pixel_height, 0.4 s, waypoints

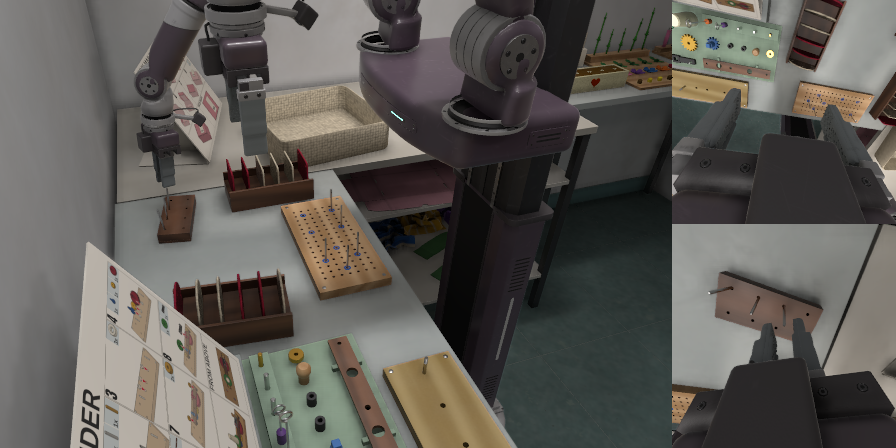R -382 613 1043, -5 100 -7, -62 2 79, 22. L -114 298 638, 0 100 0, -32 0 95, 94. Base. Camera 718, 0 58 82, 100 -1 0

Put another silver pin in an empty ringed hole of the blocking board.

R167194063499500501500 L246127420 B500500500
